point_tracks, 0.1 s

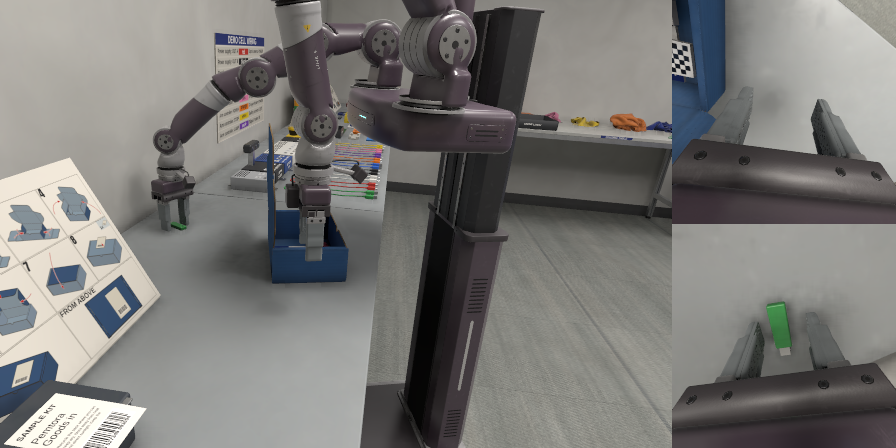R -431 -4 1227, -5 94 35, -54 27 -80, 49. L -48 39 842, -6 93 36, 21 37 -91, 67. Base. Camera 478, 6 -93 -36
0: (170.6, 178.0, 1.185)
1: (184.2, 218.2, 1.254)
2: (163.1, 225.0, 1.199)
10: (311.5, 181.3, 0.799)
11: (312.9, 254.3, 0.803)
12: (305.6, 235.0, 0.882)
base: (0.000, 0.000, 0.000)

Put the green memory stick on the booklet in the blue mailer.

0: (170.6, 178.6, 1.185)
1: (178.4, 220.6, 1.238)
2: (169.3, 223.6, 1.214)
10: (311.5, 181.4, 0.799)
11: (312.9, 254.4, 0.803)
12: (305.6, 235.2, 0.882)
